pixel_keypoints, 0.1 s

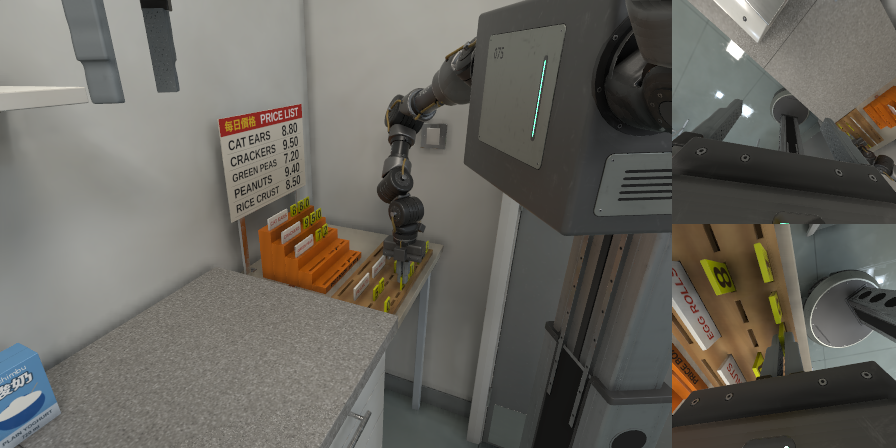R 194 157 1137, 2 92 38, 89 16 -43, 5. L -169 -122 338, 2 92 38, -3 -38 92, 110. Base. Camera 1435, -2 -92 -38

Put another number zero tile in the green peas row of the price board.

R566510494562567493567569496 L272093499 B500500500
